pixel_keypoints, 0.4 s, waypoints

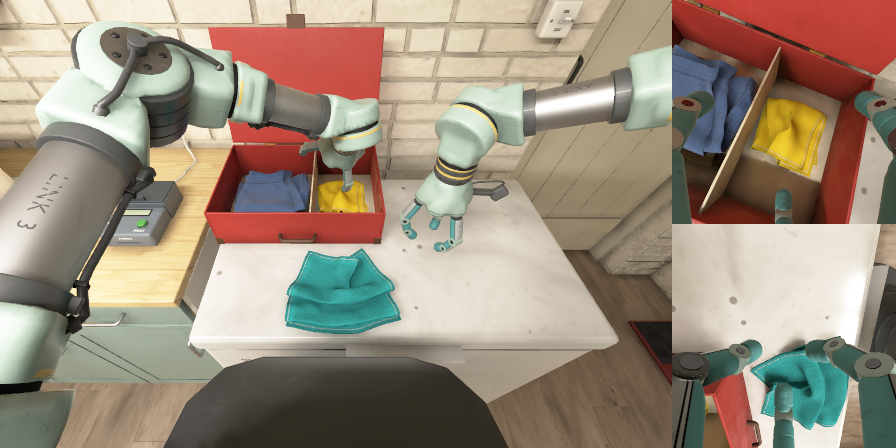R 185 20 572, -1 67 75, -54 62 -56, 45, tips 0 -30 147, 26 15 146, -26 15 146. L -3 -156 684, -14 0 99, 63 -77 9, 132, tips 0 74 147, 64 -37 147, -64 -37 147. Base. Head 0 48. Camera 599, 0 -66 -75

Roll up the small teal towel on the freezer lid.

R598445517588499510575525518t500500500i500500500m501500500 L500372435504369454482445435t500487500i491505500m508505500 B500500500
